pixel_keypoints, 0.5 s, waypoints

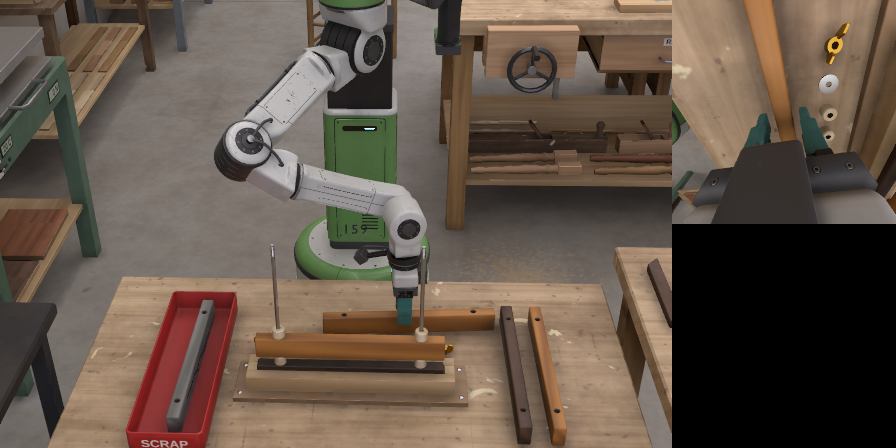R 141 183 1935, 3 85 53, 1 53 -85, 43. Base. Camera 1967, -2 -85 -53

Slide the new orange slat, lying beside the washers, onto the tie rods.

R572578509570642500571653518 B500499500
